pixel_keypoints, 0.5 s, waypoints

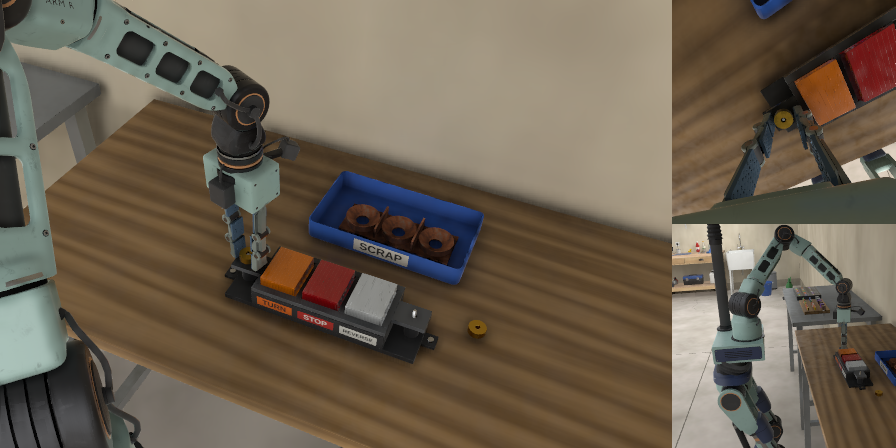R -140 42 1015, -4 73 68, 78 44 -43, 33. Base. Camera 1660, 4 -73 -68

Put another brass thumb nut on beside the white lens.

R408429477397509477429528481 B500500500
